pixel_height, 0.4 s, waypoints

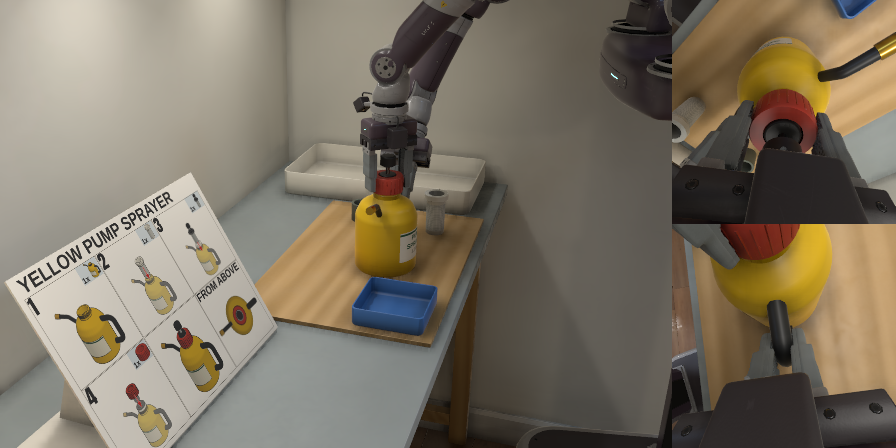R 127 575 1490, -19 82 -54, -95 0 32, 18. L 97 511 1403, 0 100 0, -92 0 -38, 60. Camera 694, 0 39 92, 100 0 0

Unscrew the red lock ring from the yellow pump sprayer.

R397196119500498501490 L386181183500432500515
